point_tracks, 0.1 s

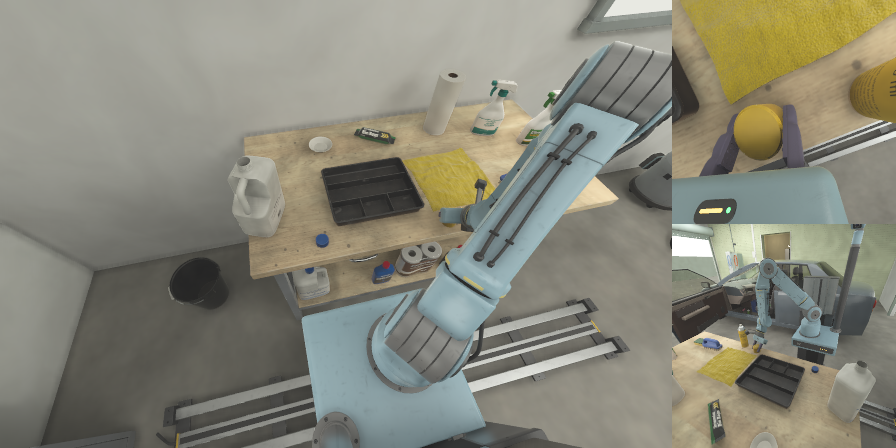R 380 -28 805, 2 -8 100, 100 3 -2, 44. Base. Camera 679, 0 -55 -83
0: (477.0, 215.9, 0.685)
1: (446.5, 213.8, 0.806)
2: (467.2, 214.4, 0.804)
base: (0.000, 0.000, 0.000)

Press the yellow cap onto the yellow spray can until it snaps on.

0: (479.4, 211.9, 0.671)
1: (450.4, 210.1, 0.791)
2: (468.4, 211.2, 0.789)
